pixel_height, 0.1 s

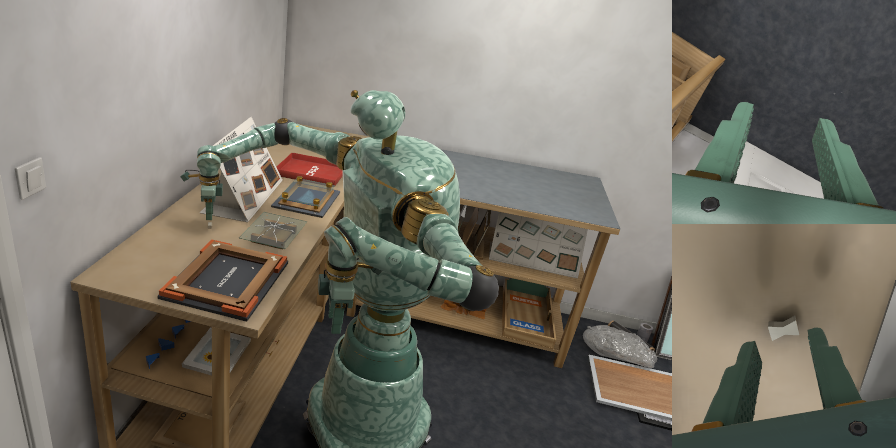R -361 924 1789, 0 100 0, -11 0 99, 36. L 71 769 1023, -1 100 -1, 12 0 -99, 46. Base. Camera 978, 4 46 89, 100 -9 0

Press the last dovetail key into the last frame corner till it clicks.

R209218033500500500500 L334320208 B500500500
